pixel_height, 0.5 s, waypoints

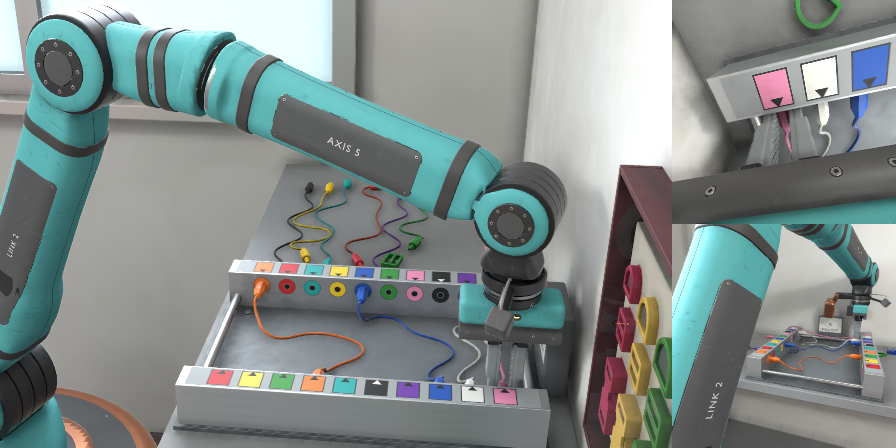R 195 600 873, 0 100 1, -99 0 11, 12. Camera 651, 0 41 91, 100 0 0

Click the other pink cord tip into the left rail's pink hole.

R502382055500500500512
